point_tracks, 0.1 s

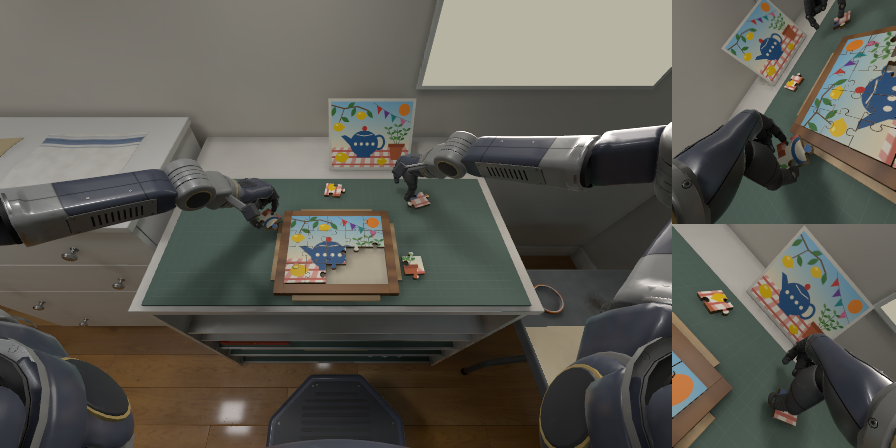R 183 -100 743, -1 57 82, -29 -79 54, 32, tips 15 14 124, 15 80 126, 6 43 74, -10 40 66, -21 39 59. L -176 -21 676, 1 57 82, -53 70 -48, 27, tips 15 -17 124, 15 -75 125, 6 -43 69, -10 -40 61, -22 -40 56. Base. Head 0 54. Camera 604, 0 -59 -81
0: (412.0, 153.0, 0.645)
1: (405.2, 193.8, 0.729)
2: (397.3, 180.3, 0.758)
3: (0.015, 0.014, 0.124)
4: (0.015, 0.080, 0.126)
5: (0.006, 0.043, 0.074)
6: (-0.010, 0.040, 0.066)
7: (-0.021, 0.039, 0.059)
10: (253.1, 181.4, 0.578)
11: (259.1, 221.1, 0.665)
12: (271.3, 208.3, 0.688)
13: (0.015, -0.017, 0.124)
14: (0.015, -0.075, 0.125)
15: (0.006, -0.043, 0.069)
16: (-0.010, -0.040, 0.061)
17: (-0.022, -0.040, 0.056)
base: (0.000, 0.000, 0.000)
head: (-0.002, 0.943)

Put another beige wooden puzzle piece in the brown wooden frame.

0: (426.2, 155.6, 0.648)
1: (418.1, 195.9, 0.732)
2: (409.6, 182.4, 0.760)
5: (0.006, 0.044, 0.074)
10: (263.5, 184.2, 0.572)
11: (269.5, 221.0, 0.664)
12: (280.2, 213.8, 0.676)
13: (0.016, -0.022, 0.124)
14: (0.016, -0.070, 0.125)
15: (0.006, -0.043, 0.070)
17: (-0.021, -0.040, 0.056)
